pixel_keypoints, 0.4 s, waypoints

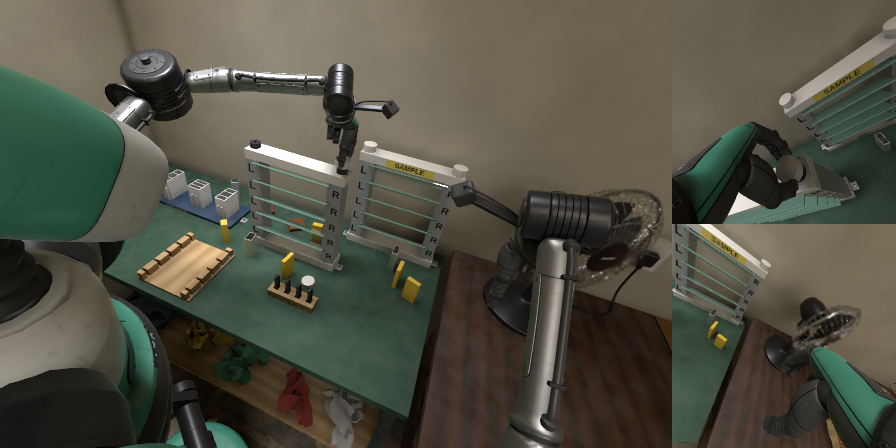R 264 97 507, -8 79 61, 64 -43 64, 66, tips 15 6 125, 23 87 126, 6 87 126, -10 40 66, -21 39 60. L 19 -163 792, -13 77 63, -23 59 -77, 31, tips 15 -23 124, 24 -69 125, 7 -70 125, -10 -43 56, -22 -42 51. Base. Camera 721, 10 -78 -62

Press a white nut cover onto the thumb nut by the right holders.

R696499499654610503670568496t500500500i500500500m500500500r500500499l500500500 L514337509505412516508402502t502476493i499511497m500511496r500500500l500500500 B500500500
